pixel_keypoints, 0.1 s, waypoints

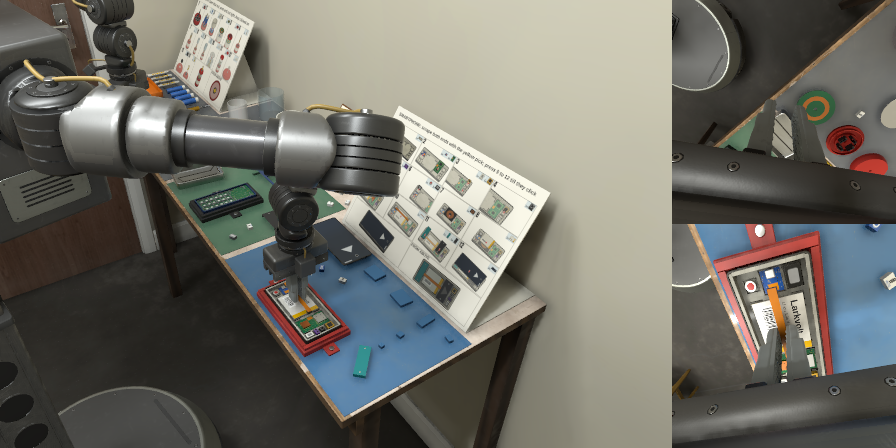R -74 133 1081, -1 80 60, 84 -32 44, 7. L -511 -259 1431, 0 80 60, 37 -55 74, 18. Base. Camera 797, 0 -80 -60

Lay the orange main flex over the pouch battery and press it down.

R460536507457610507466604505 L288279500304342500294352500 B500500501
